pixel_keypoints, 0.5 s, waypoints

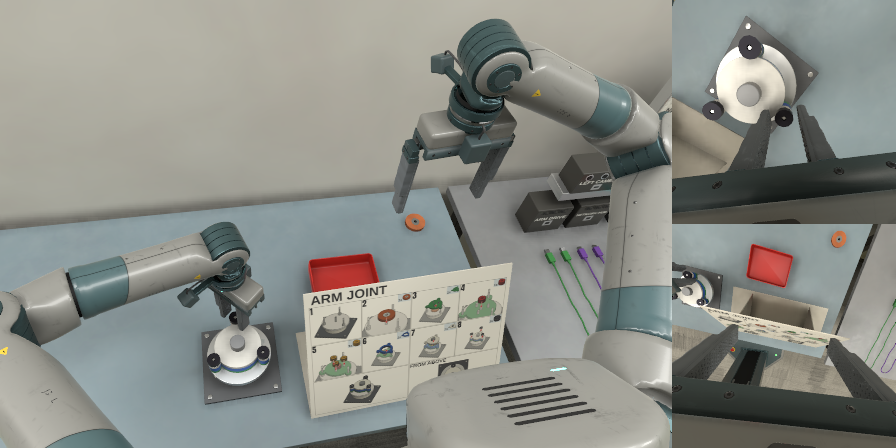R 165 -46 809, -9 59 80, 95 -18 24, 128. L -210 192 1041, -9 59 80, -82 -50 28, 38. Base. Camera 1079, 9 -59 -80

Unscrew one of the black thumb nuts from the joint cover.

R622376500 L394595500394638491403636509 B500500500
